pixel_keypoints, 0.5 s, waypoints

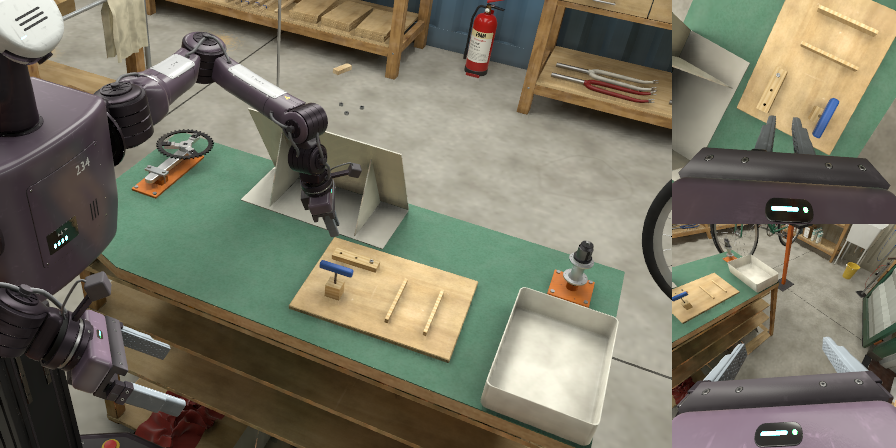R -220 197 919, 74 42 52, 35 42 -84, 110. L -5 6 1626, 26 70 67, -1 69 -72, 23. Base. Camera 1992, 7 -79 -61

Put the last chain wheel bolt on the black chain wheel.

R243675502322678502337767502 L481444501496510502496494499 B505498496
